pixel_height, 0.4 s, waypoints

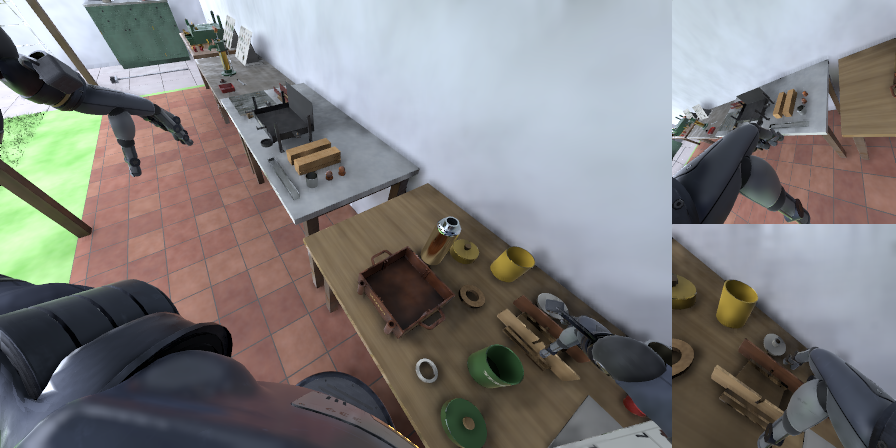R 552 609 141, 2 100 4, 83 -4 55, 96, tips 15 -12 123, 23 106 124, 6 106 125, -10 40 66, -21 39 60. L -345 251 394, 0 100 0, -40 0 -92, 96, tips 15 12 123, 21 -106 124, 4 -106 125, -13 -107 122, -28 -104 102. Base. Head 24 50. Camera 717, 0 77 64, 100 0 0

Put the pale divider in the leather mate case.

R559344103496506502500t500500500i500500500r500500500l500500500 L161153466 B500500500
